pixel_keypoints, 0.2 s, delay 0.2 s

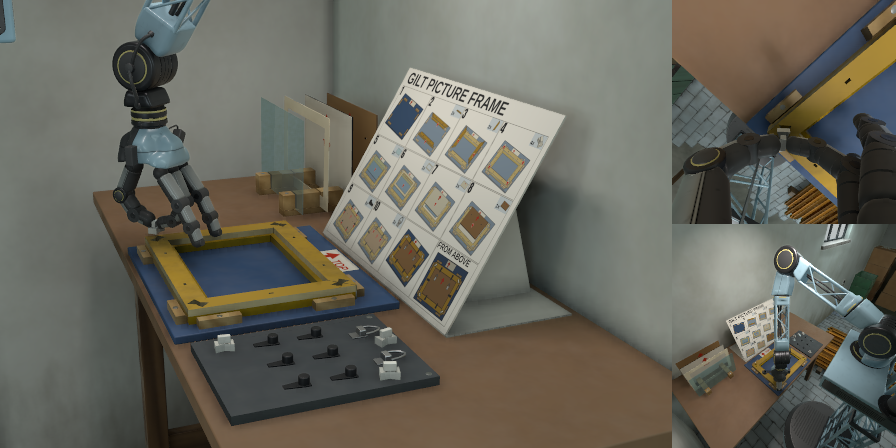R -311 1 1557, 0 95 31, 92 12 -38, 5, tips 0 -16 158, 30 98 175, 0 12 161, -30 100 174. Base. Camera 538, 0 -95 -31

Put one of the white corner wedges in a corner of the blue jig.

R317403500317502499326504501t500514491i500500500m500478485r500501500
